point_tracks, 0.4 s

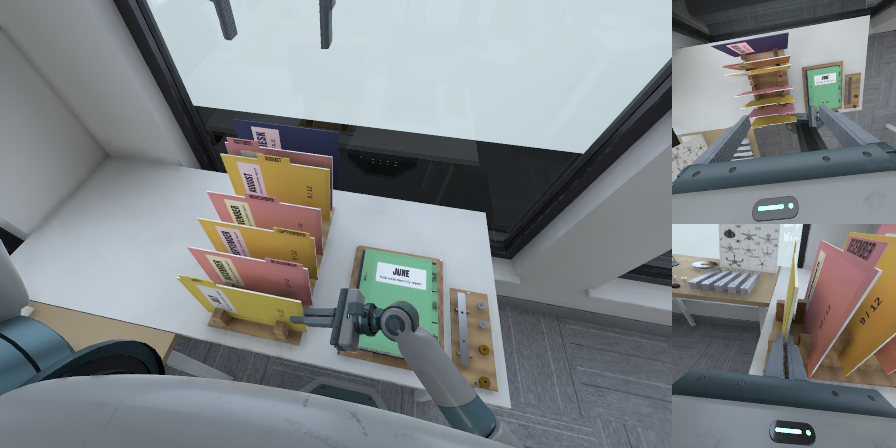R -98 231 701, -89 12 44, 20 -77 61, 4. L -81 -263 386, 0 58 81, 98 16 -12, 128. Base. Head 12 54. Camera 819, 0 -58 -82
0: (339.1, 317.4, 0.649)
1: (294.4, 320.7, 0.694)
2: (297.1, 311.3, 0.709)
10: (255.4, -102.9, 0.288)
11: (328.4, 35.2, 0.377)
12: (225.0, 26.2, 0.394)
base: (0.000, 0.000, 0.000)
head: (0.202, 0.951)

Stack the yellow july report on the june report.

0: (372.1, 314.3, 0.597)
1: (321.7, 317.0, 0.644)
2: (323.6, 308.6, 0.656)
10: (255.7, -102.9, 0.288)
11: (328.6, 35.2, 0.377)
12: (225.1, 26.0, 0.394)
